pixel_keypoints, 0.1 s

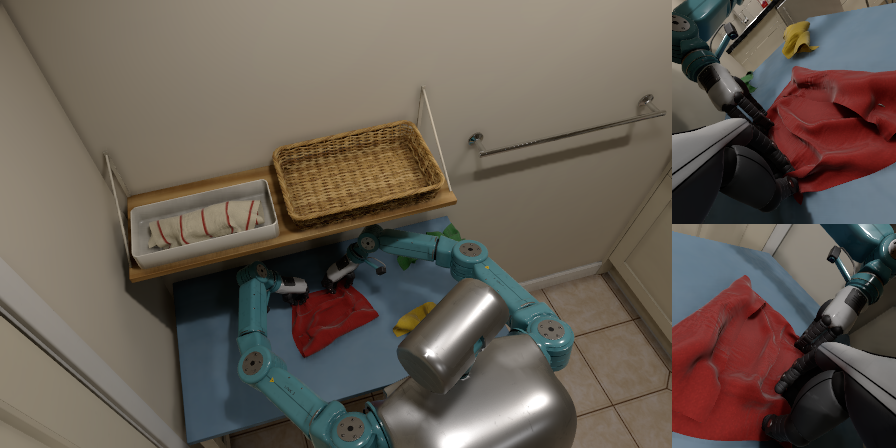R 14 198 1582, 4 61 79, -95 26 -15, 28, tips 15 27 124, 21 70 125, 4 69 125. L -119 240 1556, 3 61 79, -93 31 -20, 0, tips 15 -42 122, 20 -56 124, 4 -51 122. Base. Camera 1386, -3 -61 -79

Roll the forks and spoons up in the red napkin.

R502563504507592502500596504t502520494i500488497m500494498 L457586503457618503464615503t504470484i500522490m501506497 B500500500
